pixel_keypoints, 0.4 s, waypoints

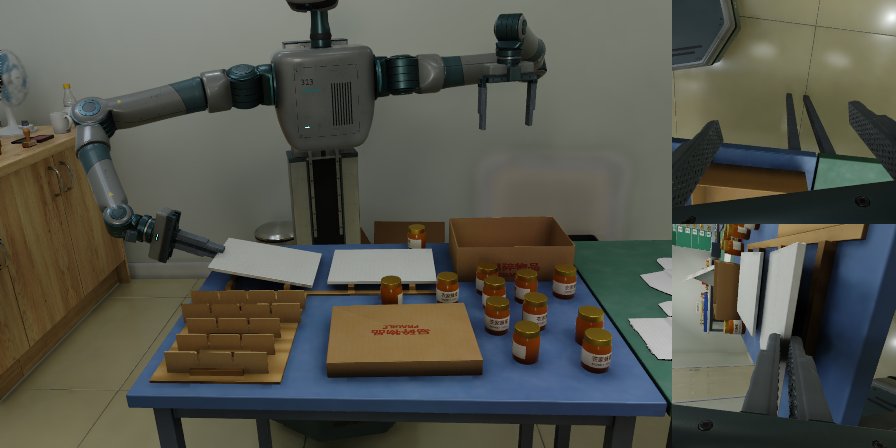R -294 70 1442, 95 31 2, -29 88 36, 9. L 483 -287 1639, 6 94 35, 98 -11 14, 128. Base. Camera 603, -5 -94 -35

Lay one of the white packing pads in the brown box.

R335457473383474473381485471 L669284500692345500643352501 B500500500
